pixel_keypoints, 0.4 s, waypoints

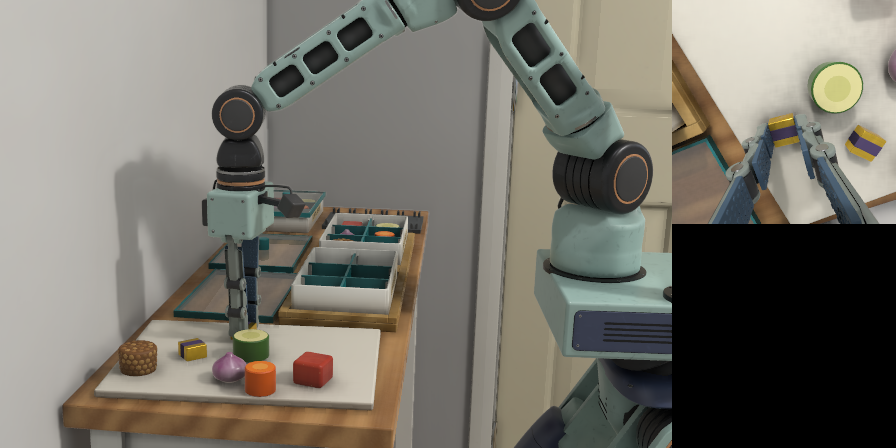R -126 127 1223, 0 97 24, -27 23 -94, 27. Base. Camera 459, 1 -97 -24

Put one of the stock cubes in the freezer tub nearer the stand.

R414429502421552500410564504 B500500500
